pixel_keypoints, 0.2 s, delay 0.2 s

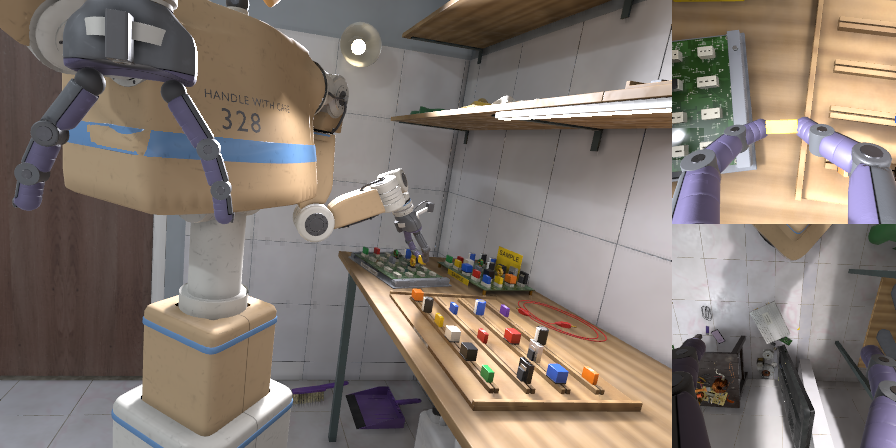R -166 -20 338, -11 98 19, 98 7 20, 126, tips 0 -74 146, 0 74 147. L 244 94 1182, 40 86 33, 32 21 -93, 19, tips 0 17 145, 0 -19 145. Base. Camera 1204, 11 -97 -19

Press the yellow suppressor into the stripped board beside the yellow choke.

R299230502t500500500i500500500 L557489565572541573568538560t500471485i500542475 B500500500
